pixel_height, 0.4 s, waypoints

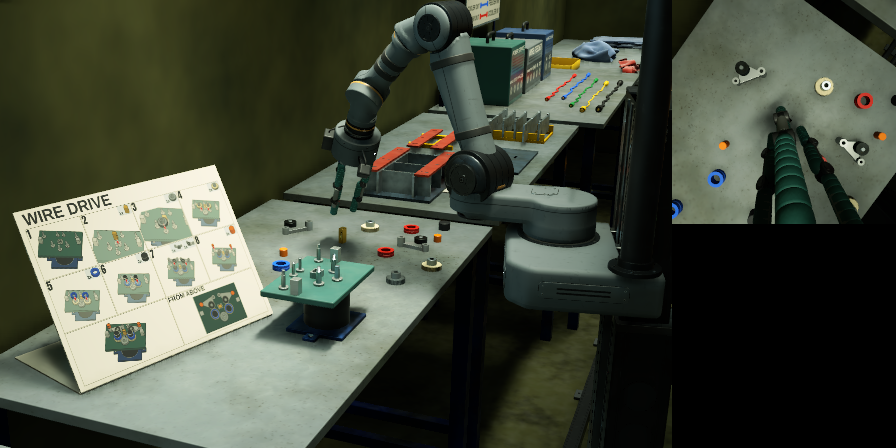R 17 602 2028, -17 92 36, 57 -21 79, 41. Base. Camera 699, 0 31 95, 100 -1 0

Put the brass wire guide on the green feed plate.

R342212071499505500500 B500500499
